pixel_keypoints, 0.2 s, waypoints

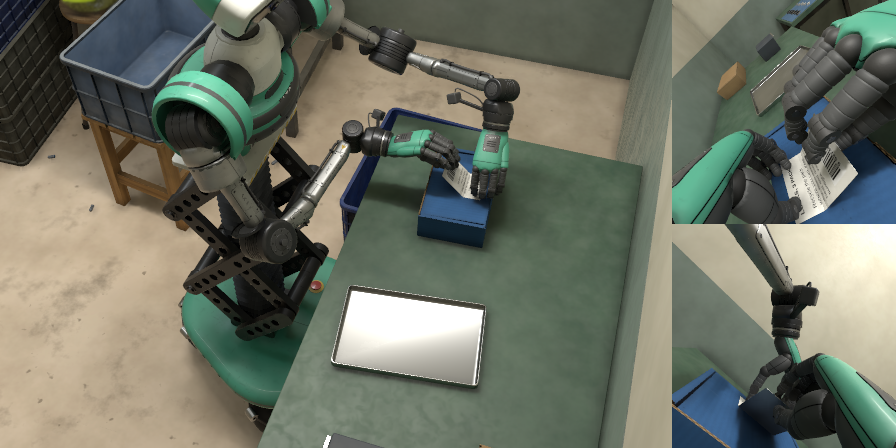R 252 -136 1979, 75 61 27, 60 -44 -67, 16, tips 15 41 124, 21 72 126, -1 73 126, -13 70 121, -28 75 109. L 327 -91 1983, 3 65 76, 25 -74 62, 34, tips 15 -22 124, 22 -71 125, 4 -71 125, -12 -72 121, -27 -74 109. Base. Camera 2409, -3 -64 -77

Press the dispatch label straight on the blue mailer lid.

R572359500605414499613406501t500501500i500500500m499498500r501503500l500500500 L647386503643428504640456502t499502500i500500500m500499501r500499500l500500500 B500500500
